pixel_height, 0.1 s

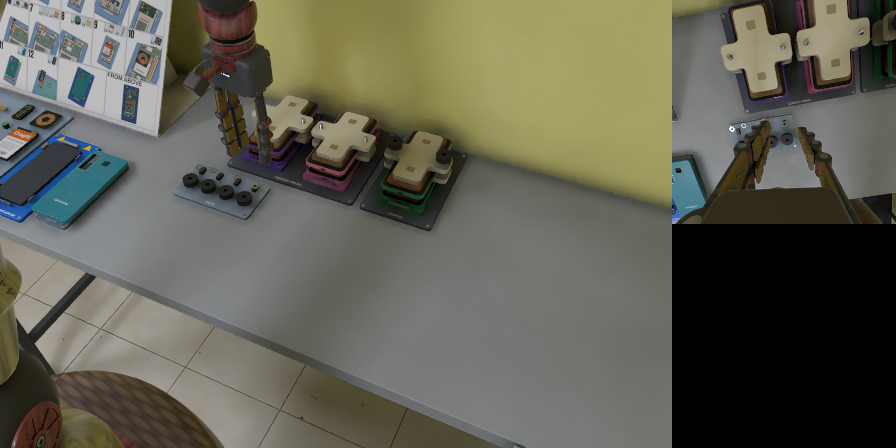R -152 645 774, 1 100 1, 83 0 -55, 45. Base. Camera 744, -2 73 68, 100 2 0

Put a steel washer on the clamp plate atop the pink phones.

R251165062499504501470
